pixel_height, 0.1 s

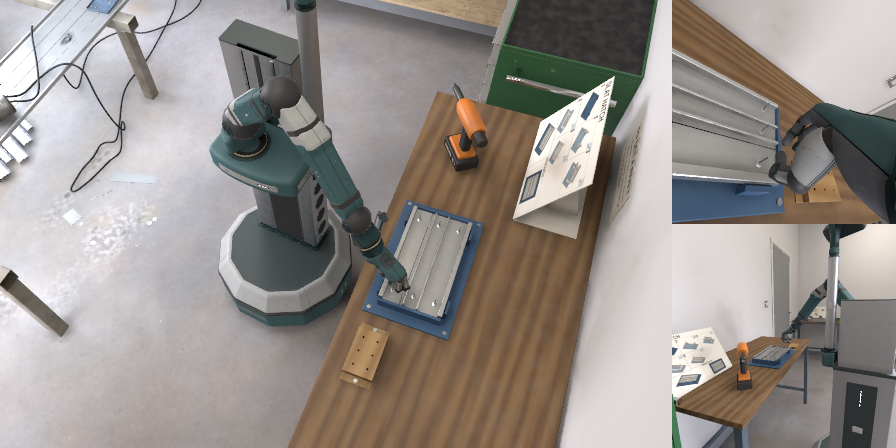R 112 1456 707, 6 100 -6, 67 -9 -74, 4, tips 18 33 106, 18 61 108, 6 44 74. Base. Camera 1542, -3 85 53, 100 3 0

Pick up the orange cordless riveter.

R392282092500500500501i500500500m500500500 B500500500
